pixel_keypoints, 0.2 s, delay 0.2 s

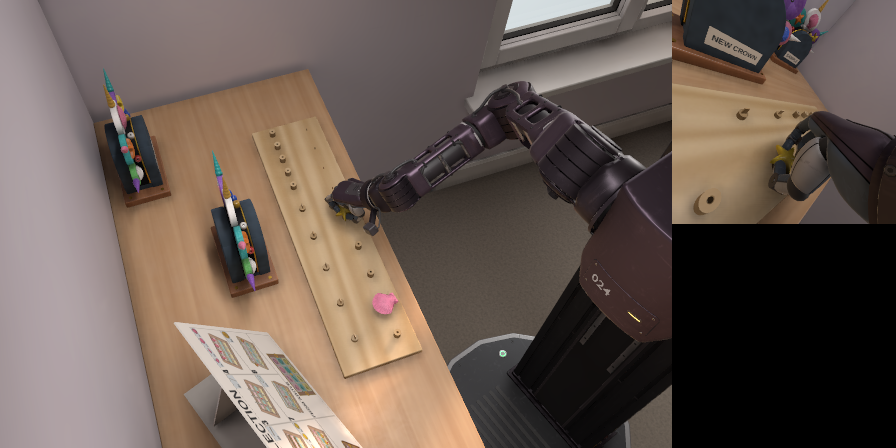R 14 -21 1425, -10 47 87, -83 -53 19, 8, tips 14 24 91, 15 51 91, 5 38 53, -8 36 48, -18 35 43. Base. Camera 1215, 0 -54 -84

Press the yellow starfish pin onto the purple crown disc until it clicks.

R513438501511486502502479501t500500499i500496498m500499503r500500502l500499501 B500500500
